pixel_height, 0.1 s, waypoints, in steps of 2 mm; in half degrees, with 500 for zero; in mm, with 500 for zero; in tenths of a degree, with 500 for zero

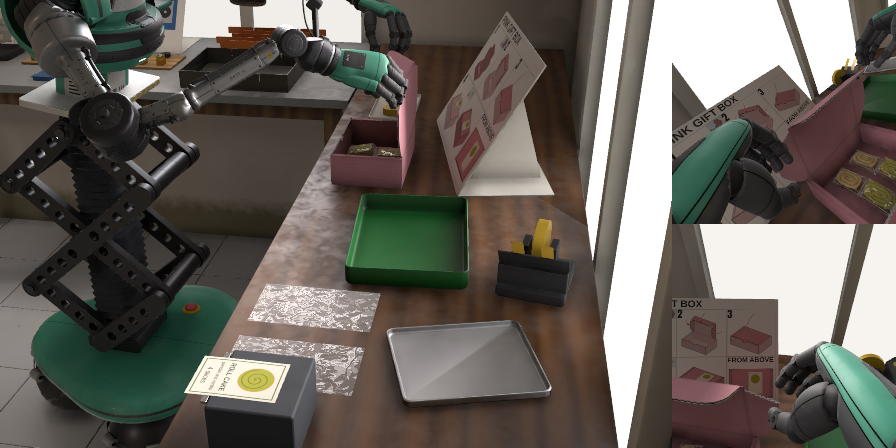R 82 500 1494, 38 77 52, 91 -21 -35, 23, tips 15 28 124, 21 66 125, 4 66 125, -13 67 122, -27 69 110. L 98 517 1812, 7 90 -43, -75 33 58, 23, tips 15 -28 124, 21 -66 125, 4 -66 125, -12 -67 121, -28 -69 109. Base. Camera 1481, -1 46 89, 100 2 0

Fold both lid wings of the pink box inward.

R391098485505496503501t500501500i500500500m500499500l500499500 L394045489487478513499t500500500i500501500m500501500r500500501l500500500 B500500500
